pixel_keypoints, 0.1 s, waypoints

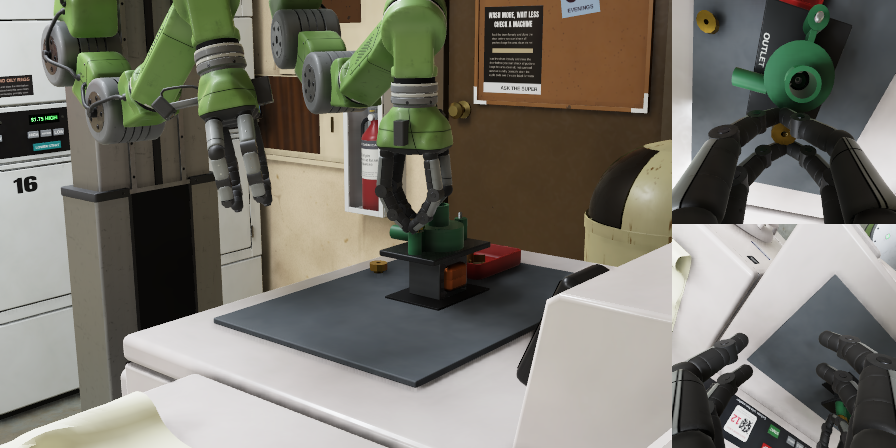R -106 -34 1078, 20 98 -3, 2 3 100, 68, tips 18 -42 147, 18 42 147, -18 42 146, -18 -42 147. L 103 -6 1186, 2 97 23, 88 9 -47, 0, tips 19 0 145, 18 -7 147, -18 -2 145, -18 7 147. Base. Camera 378, -2 -98 -22

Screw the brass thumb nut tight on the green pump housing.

R390309499406452498415458502t500499500m500501500r500499500 L577354499584493499571489501t499492496i500517491m500512493r500482491 B500500500
